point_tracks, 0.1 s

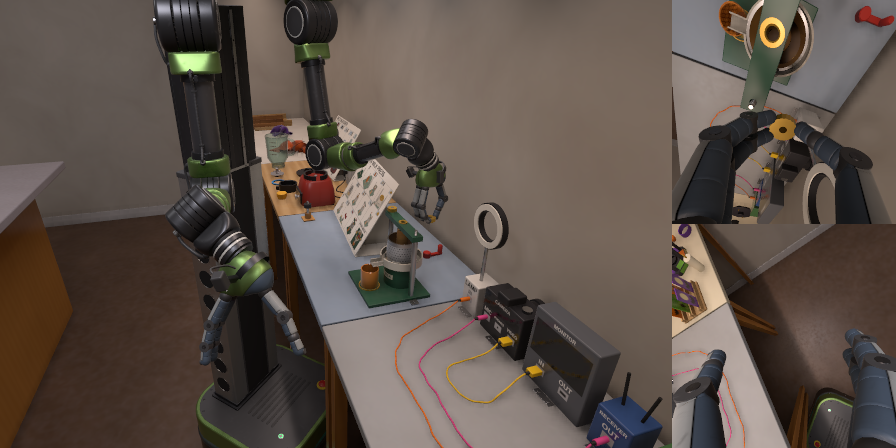R -130 196 646, 12 99 -8, -98 13 17, 126, tips 0 -75 146, 12 74 147, -12 74 147. L 265 -24 1162, 7 94 34, 85 -24 48, 20, tips 0 20 145, 12 -17 146, -12 -18 147. Base. Camera 745, 0 -90 -43
0: (243.6, 271.9, 0.656)
1: (296.4, 345.1, 0.634)
2: (208.1, 352.5, 0.659)
3: (0.000, -0.075, 0.146)
4: (0.012, 0.074, 0.147)
5: (-0.012, 0.074, 0.147)
10: (429.8, 172.6, 1.121)
11: (434.6, 213.0, 1.172)
12: (424.2, 216.2, 1.152)
13: (0.000, 0.020, 0.145)
14: (0.012, -0.017, 0.146)
15: (-0.012, -0.018, 0.147)
base: (0.000, 0.000, 0.000)

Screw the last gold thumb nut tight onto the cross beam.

0: (243.4, 272.1, 0.656)
1: (296.3, 345.3, 0.634)
2: (207.9, 352.7, 0.659)
10: (421.6, 168.8, 1.088)
11: (424.0, 210.5, 1.139)
12: (417.8, 212.9, 1.125)
13: (0.000, 0.004, 0.139)
14: (0.012, -0.005, 0.141)
15: (-0.012, -0.003, 0.142)
